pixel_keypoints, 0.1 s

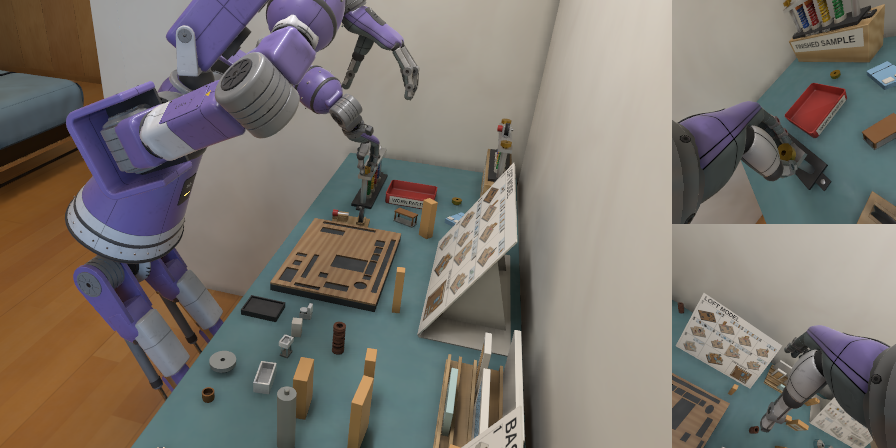R 76 -248 998, -6 88 47, 96 17 -21, 96, tips 15 -12 123, 21 106 124, 4 106 125, -13 107 122. L 90 -167 1654, -6 88 47, -61 34 -71, 25, tips 17 -26 124, 24 -66 125, 6 -67 125, -10 -40 63. Base. Camera 1552, 6 -88 -47

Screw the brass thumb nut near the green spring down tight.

R547190501 L533359501525417507533415494t500480494i499506498m500507497r500500497 B500500500
